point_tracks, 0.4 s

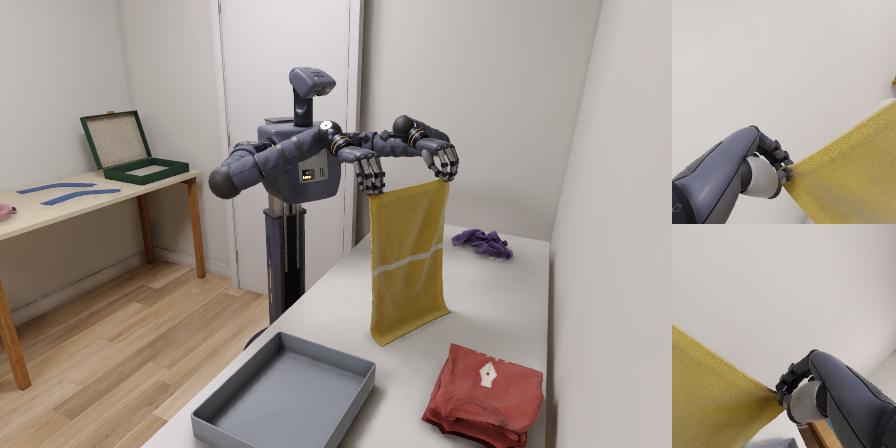R 99 -83 1082, 28 96 -9, 49 -22 -85, 0, tips 14 47 121, 20 59 126, 4 59 126, -13 52 122, -28 54 110. L 301 -128 1210, 28 96 -9, -49 22 85, 0, tips 16 -46 122, 21 -57 126, 4 -56 125, -13 -50 122, -28 -51 109. Base. Camera 742, 2 -93 -36
0: (361.1, 144.3, 1.093)
1: (372.4, 190.7, 1.091)
2: (376.9, 188.4, 1.074)
3: (0.014, 0.047, 0.121)
4: (0.020, 0.059, 0.126)
5: (0.004, 0.059, 0.126)
6: (-0.013, 0.052, 0.122)
7: (-0.028, 0.054, 0.110)
10: (430.1, 136.7, 1.220)
11: (440.3, 178.3, 1.219)
12: (445.3, 176.1, 1.202)
13: (0.016, -0.046, 0.122)
14: (0.021, -0.057, 0.126)
15: (0.004, -0.056, 0.125)
16: (-0.013, -0.050, 0.122)
17: (-0.028, -0.051, 0.109)
base: (0.000, 0.000, 0.000)

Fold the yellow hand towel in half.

0: (352.9, 153.6, 1.129)
1: (362.7, 198.8, 1.131)
2: (367.0, 197.0, 1.114)
3: (0.018, 0.067, 0.111)
4: (0.020, 0.041, 0.118)
5: (0.005, 0.049, 0.121)
6: (-0.013, 0.051, 0.122)
10: (420.7, 145.0, 1.257)
11: (429.4, 185.7, 1.259)
12: (434.2, 184.0, 1.242)
13: (0.018, -0.067, 0.111)
14: (0.020, -0.038, 0.118)
15: (0.005, -0.048, 0.121)
